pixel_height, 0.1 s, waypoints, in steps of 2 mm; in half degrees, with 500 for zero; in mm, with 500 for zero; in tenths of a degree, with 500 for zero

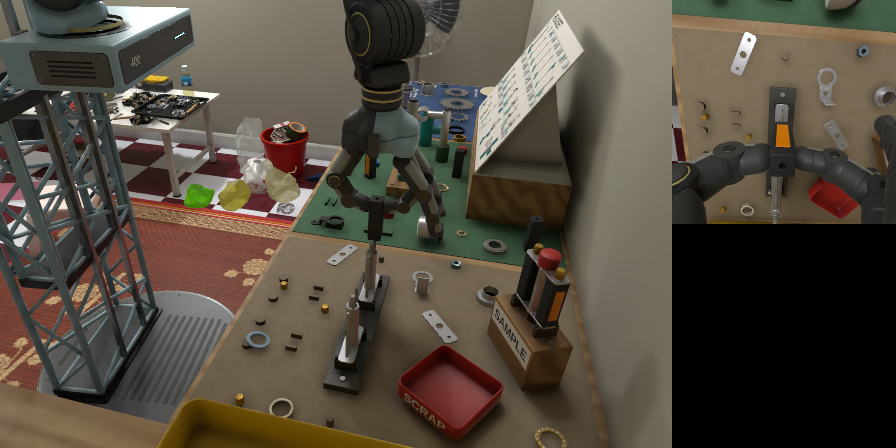R 69 422 705, 1 100 0, 97 -1 -24, 17, tips 0 -23 158, 30 97 176, 0 18 160, -30 95 175. Base. Camera 1359, 0 54 84, 100 0 0

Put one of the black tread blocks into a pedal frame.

R376222456500504502485t500504498i500500500m500493497r500500500 B500500500
